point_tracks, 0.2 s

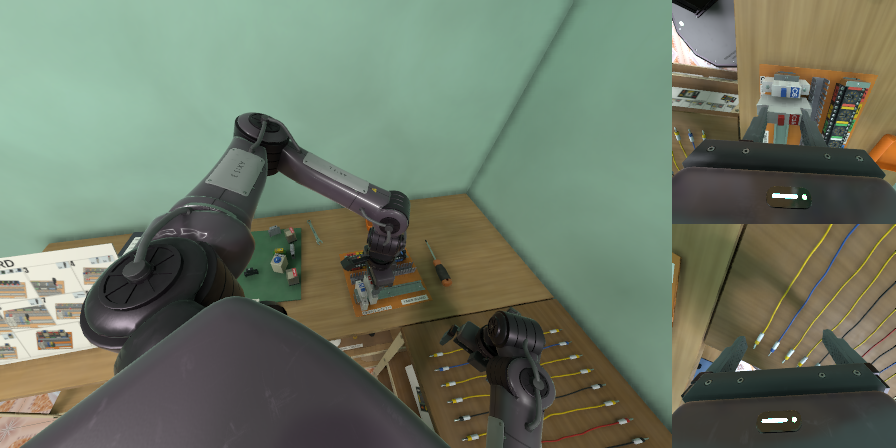R 333 343 572, 0 67 74, 73 51 -46, 110. L 109 173 660, -1 67 75, -21 -73 65, 44. Base. Head 43 48. Camera 715, 0 -67 -75
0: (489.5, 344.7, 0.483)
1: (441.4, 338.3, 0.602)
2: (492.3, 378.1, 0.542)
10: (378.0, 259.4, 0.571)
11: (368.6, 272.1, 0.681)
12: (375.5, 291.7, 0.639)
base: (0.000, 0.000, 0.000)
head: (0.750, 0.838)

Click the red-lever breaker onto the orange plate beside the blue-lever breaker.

0: (489.2, 344.4, 0.483)
1: (441.1, 338.1, 0.602)
2: (492.0, 377.9, 0.542)
10: (376.2, 263.4, 0.586)
11: (368.0, 276.6, 0.693)
12: (373.6, 292.9, 0.658)
